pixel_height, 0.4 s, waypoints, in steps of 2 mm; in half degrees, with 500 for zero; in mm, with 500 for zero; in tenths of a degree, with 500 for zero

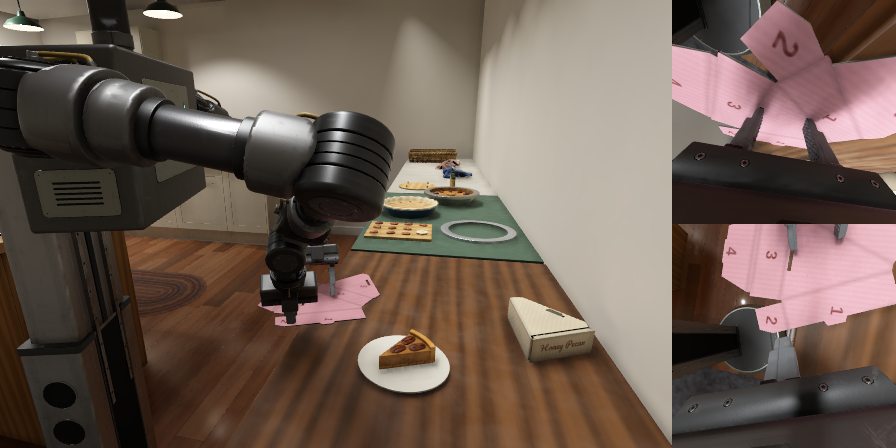R -106 422 739, -6 91 42, 99 0 13, 0. L -52 442 894, 6 86 -50, 99 -1 11, 56. Base. Camera 1320, -1 28 96, 100 2 0

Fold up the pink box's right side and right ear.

R290317449 L316294435501503501501 B500500500
